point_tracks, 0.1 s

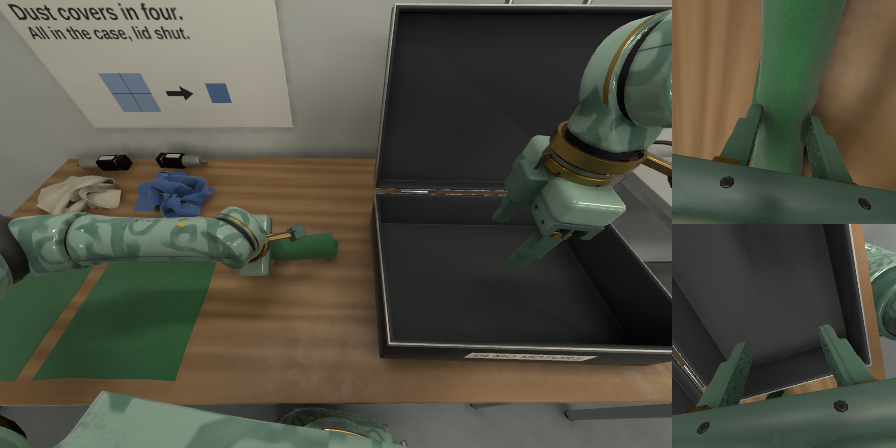R 241 16 351, 0 62 79, -15 78 -61, 66. L -151 58 576, -1 18 98, 1 98 -18, 42. Base. Head 8 52. Camera 518, 0 -62 -78
0: (574.5, 165.5, 0.256)
1: (501.8, 211.4, 0.377)
2: (518.7, 261.7, 0.324)
10: (251.5, 243.3, 0.458)
11: (267.7, 262.5, 0.570)
12: (268.8, 235.2, 0.581)
base: (0.000, 0.000, 0.000)
head: (0.148, 0.899)

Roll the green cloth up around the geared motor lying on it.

0: (574.5, 165.6, 0.256)
1: (501.8, 211.4, 0.377)
2: (518.6, 261.7, 0.324)
10: (251.4, 243.4, 0.458)
11: (267.6, 261.7, 0.571)
12: (268.8, 236.0, 0.581)
head: (0.146, 0.898)
